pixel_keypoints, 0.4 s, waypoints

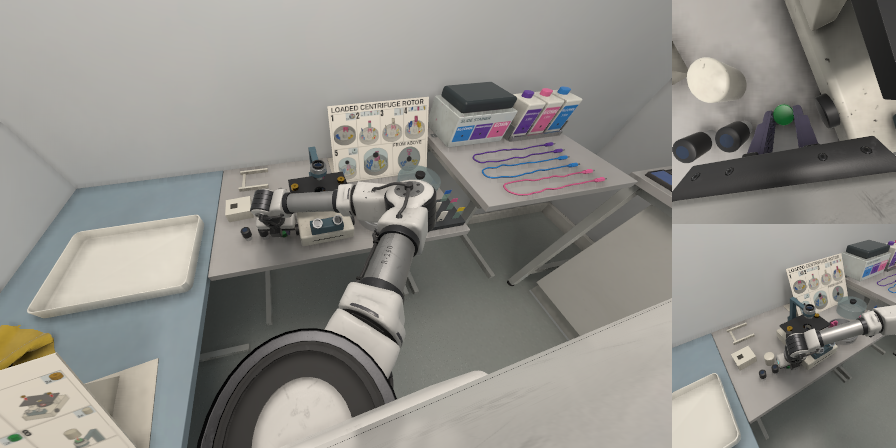R -185 26 817, -1 35 94, 100 -3 2, 26. Base. Head -17 50. Camera 1450, 0 -64 -77

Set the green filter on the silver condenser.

R431426352438457375444457374 E501500
